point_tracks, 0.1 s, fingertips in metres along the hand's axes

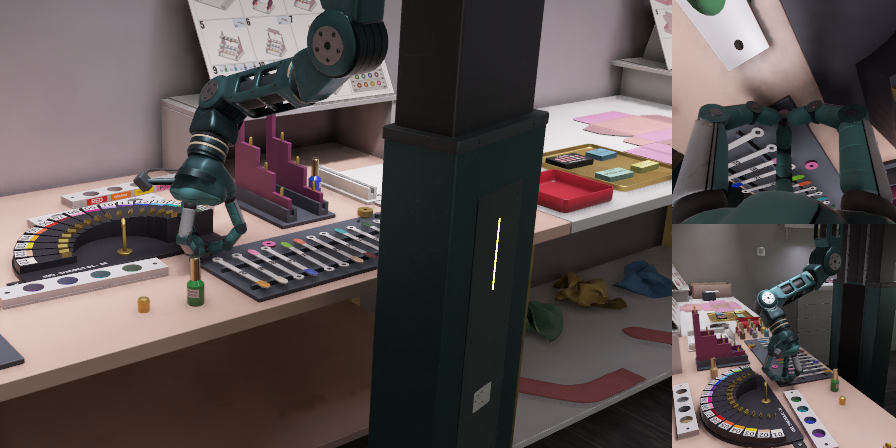R -209 47 1495, -4 94 34, 37 -30 88, 13, tips 0 -14 136, 13 7 136, -13 7 136. Base. Camera 564, 4 -94 -33
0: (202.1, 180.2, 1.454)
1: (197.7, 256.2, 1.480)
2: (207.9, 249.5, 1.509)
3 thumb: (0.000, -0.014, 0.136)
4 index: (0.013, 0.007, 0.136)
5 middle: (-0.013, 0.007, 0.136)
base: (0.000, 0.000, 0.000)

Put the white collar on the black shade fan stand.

0: (196.4, 168.1, 1.448)
1: (194.1, 243.4, 1.480)
2: (200.5, 239.3, 1.497)
3 thumb: (0.000, -0.013, 0.135)
4 index: (0.010, 0.005, 0.134)
5 middle: (-0.009, 0.006, 0.133)
